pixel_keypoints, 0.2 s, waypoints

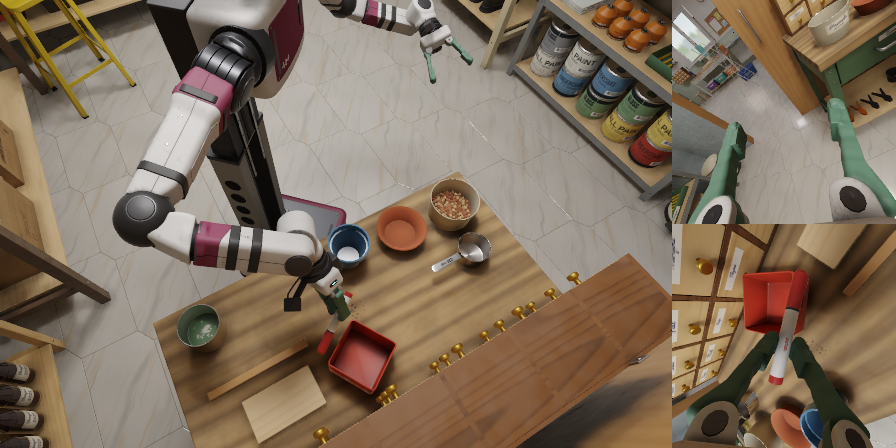R 4 173 817, 35 74 57, -63 -27 73, 15. L 338 -454 1183, 41 90 -13, -90 43 13, 100. Camera 1831, -1 -47 -88

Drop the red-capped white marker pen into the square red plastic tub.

R486576469514639478509630466 L595218500
